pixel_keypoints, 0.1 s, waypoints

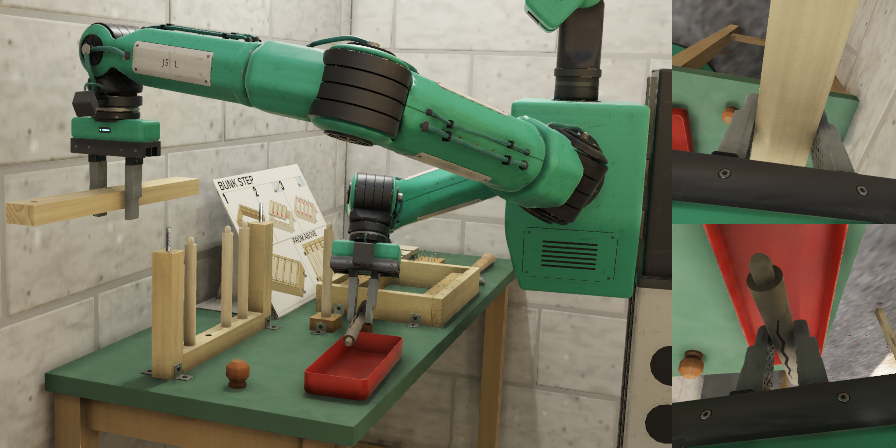R 39 150 1512, -11 96 -26, 98 6 -18, 17. L -296 -20 1247, -4 99 16, -93 -9 35, 40. Camera 475, 3 -99 -16

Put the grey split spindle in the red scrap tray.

R537537502521640499532642500 L280343500265474498295479501
